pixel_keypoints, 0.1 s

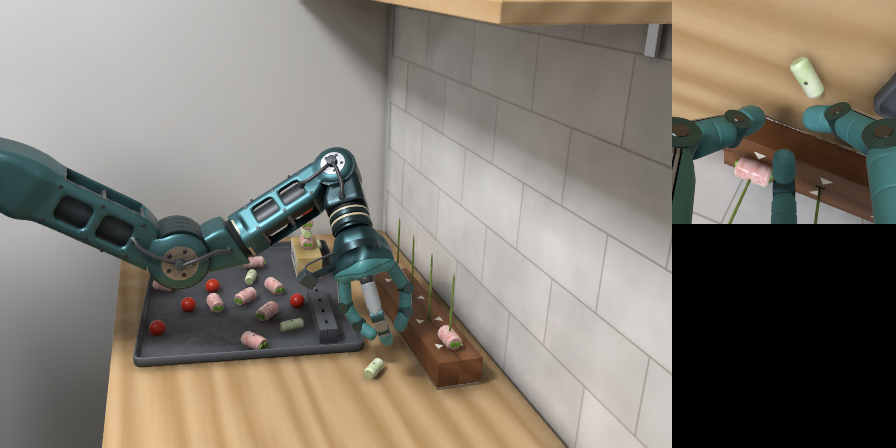R 72 155 1055, 31 93 20, 2 -22 98, 33, tips 0 -25 153, 22 12 153, -22 12 152. Base. Camera 587, 1 -94 -35

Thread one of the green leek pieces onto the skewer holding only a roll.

R521550507544673503541653507t500500500i500500500m500500500 B500500500
